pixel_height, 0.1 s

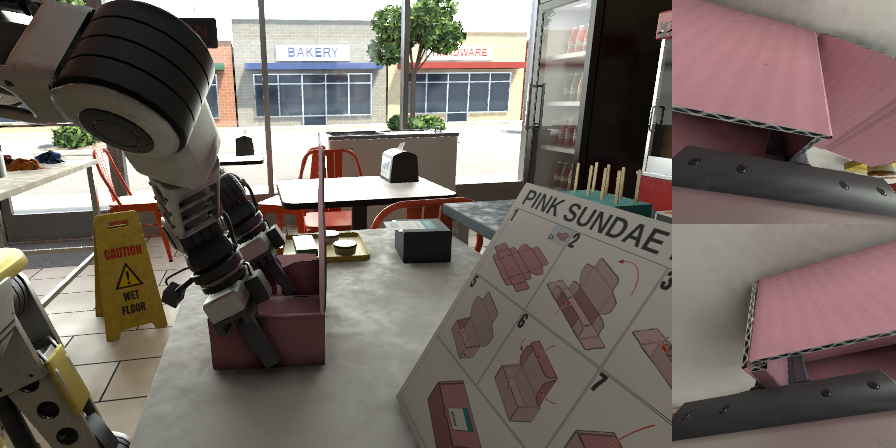R -98 336 574, 43 90 2, -4 0 100, 10. L -95 334 809, 50 86 3, -5 0 100, 3. Base. Camera 357, 0 25 97, 100 2 0

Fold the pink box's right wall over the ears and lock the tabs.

R266366000500501500498 L287287020499501501497 B500500500
